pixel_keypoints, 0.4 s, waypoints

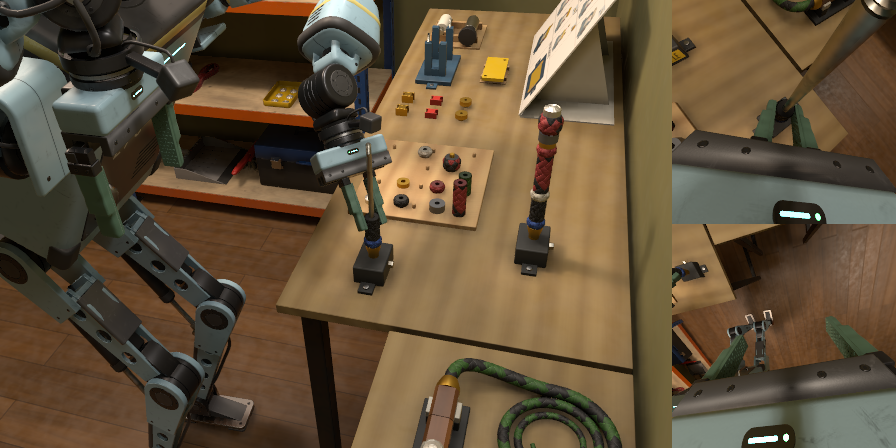R -192 -36 668, 7 78 62, -29 61 -74, 110. L 53 -6 1032, 32 95 -1, -91 30 -28, 22. Base. Camera 741, -7 -78 -62

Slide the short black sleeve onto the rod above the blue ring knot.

R275280500 L510386501515505499552487505
